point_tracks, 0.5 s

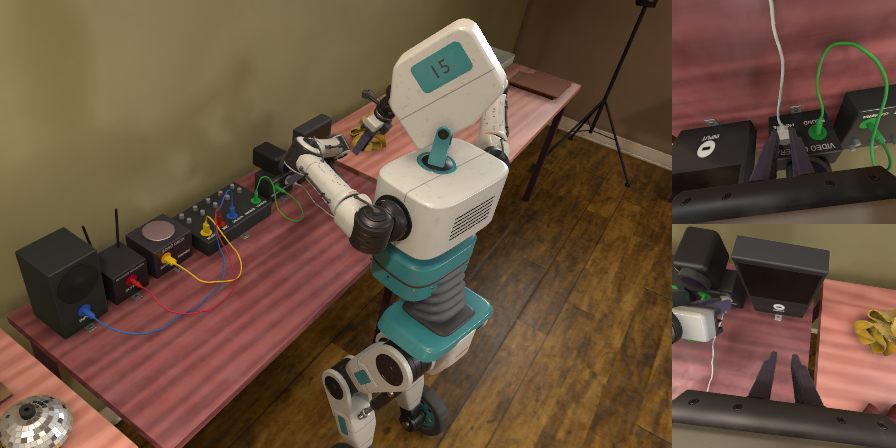R 81 -261 1986, -42 56 72, 57 -46 68, 26. L -147 -154 1971, -60 33 73, -58 45 -68, 18. Base. Camera 1180, 11 -78 -61
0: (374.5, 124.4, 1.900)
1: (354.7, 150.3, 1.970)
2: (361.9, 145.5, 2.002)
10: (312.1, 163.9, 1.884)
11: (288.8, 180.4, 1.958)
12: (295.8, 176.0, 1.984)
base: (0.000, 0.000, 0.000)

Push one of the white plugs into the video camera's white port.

0: (374.1, 124.5, 1.901)
1: (354.4, 150.5, 1.971)
2: (361.6, 145.6, 2.003)
10: (311.0, 163.6, 1.884)
11: (289.4, 178.9, 1.964)
12: (293.1, 176.5, 1.978)
base: (0.000, 0.000, 0.001)
